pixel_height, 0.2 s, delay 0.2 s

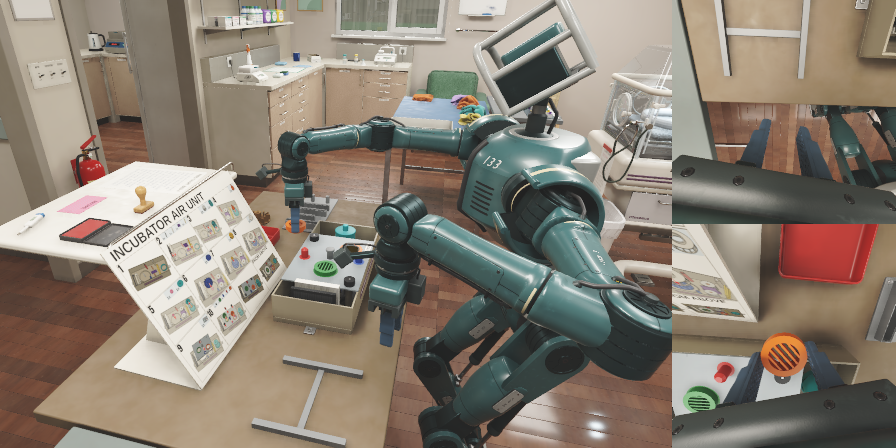R -98 509 1014, 0 100 0, -6 0 100, 53. L 99 476 555, 1 100 1, 42 -1 91, 33. Base. Camera 630, 1 45 89, 100 -2 0

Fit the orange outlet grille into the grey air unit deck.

R325225131501438500490 L390330154 B500500500
